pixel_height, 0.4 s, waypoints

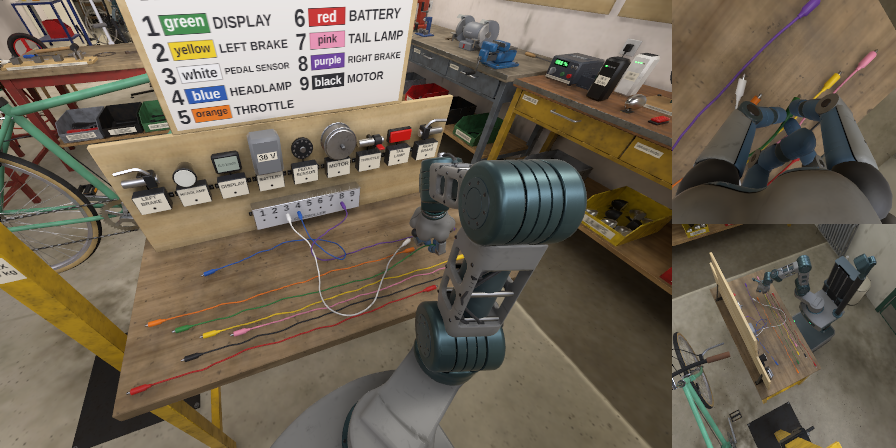R 268 599 549, 20 96 20, 34 12 -93, 2, tips 0 -9 156, 23 0 158, 0 13 157, 23 0 98. Base. Head -27 43. Camera 671, 0 69 73, 100 0 0

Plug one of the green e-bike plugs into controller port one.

R406239100502475491498t500502499i499500500m500496498r500500500 B500500500 E501500
